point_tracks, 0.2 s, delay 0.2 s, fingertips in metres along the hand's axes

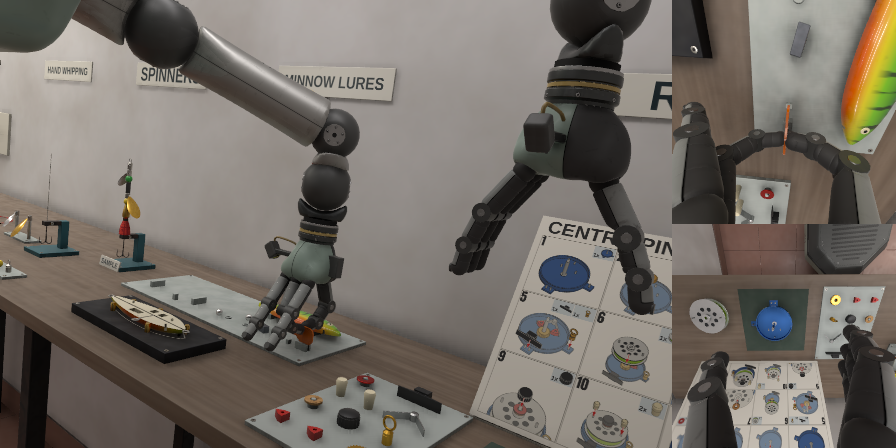R 188 44 508, -13 98 13, -82 -18 55, 126, tips 0 -75 145, 23 74 147, 0 74 147, -23 74 147. L -54 170 895, -17 98 8, 62 4 78, 0, tips 0 10 128, 23 -91 138, 0 -6 130, -23 -90 140. Base. Camera 324, 13 -98 -13
0: (572.9, 136.5, 0.492)
1: (639.0, 293.2, 0.468)
2: (469.6, 254.9, 0.548)
3 thumb: (0.000, -0.075, 0.145)
4 index: (0.023, 0.074, 0.147)
5 middle: (0.000, 0.074, 0.147)
6 ring: (-0.023, 0.074, 0.147)
10: (313.0, 256.9, 0.885)
11: (304.6, 331.6, 0.903)
12: (296.0, 333.0, 0.887)
13 thumb: (0.000, 0.010, 0.128)
14 index: (0.023, -0.091, 0.138)
15 middle: (0.000, -0.006, 0.130)
16 ring: (-0.023, -0.090, 0.140)
base: (0.000, 0.000, 0.000)

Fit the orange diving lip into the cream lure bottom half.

0: (572.1, 136.1, 0.493)
1: (638.3, 292.5, 0.468)
2: (469.1, 254.5, 0.549)
10: (281.5, 238.8, 0.865)
11: (273.6, 315.6, 0.882)
12: (262.8, 316.1, 0.868)
13 thumb: (0.000, 0.006, 0.126)
14 index: (0.023, -0.089, 0.140)
15 middle: (0.000, 0.001, 0.127)
16 ring: (-0.023, -0.090, 0.139)
